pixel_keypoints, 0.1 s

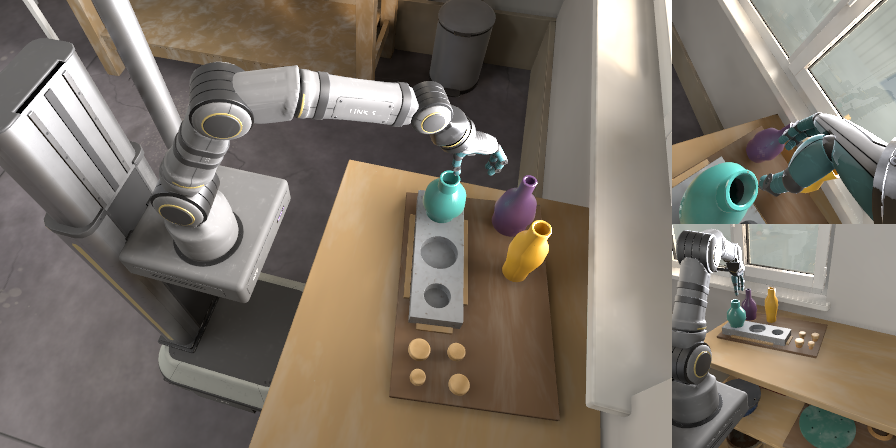R 262 -105 911, 8 52 85, 99 -12 -2, 49, tips 13 8 105, 18 69 105, 3 70 105. Base. Camera 925, -4 -53 -85

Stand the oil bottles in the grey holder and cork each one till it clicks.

R687349485657418488689413485t500504500i500498500m500497500
